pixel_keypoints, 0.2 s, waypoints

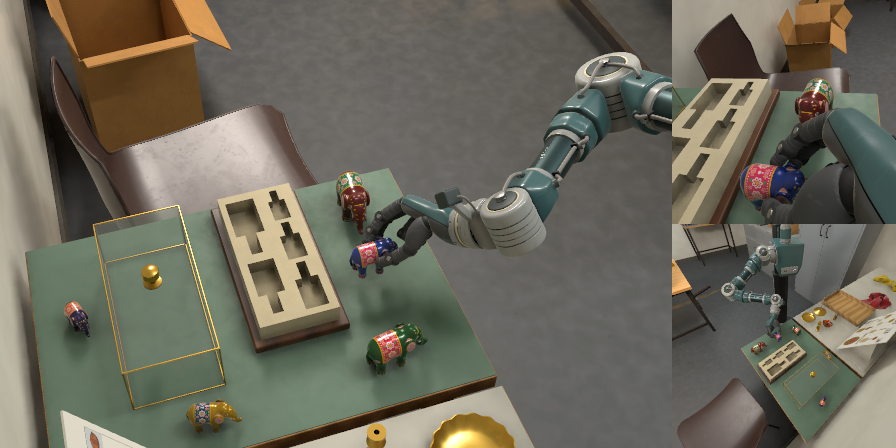R 63 39 1333, -68 62 39, -27 -71 65, 26, tips 15 27 124, 24 67 125, 6 68 125, -10 42 56, -22 42 51. Base. Camera 1079, 0 -67 -74

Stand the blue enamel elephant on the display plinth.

R581438498536542490524522481t501512497i499494498m500493498r499501499l501499501 B500500500
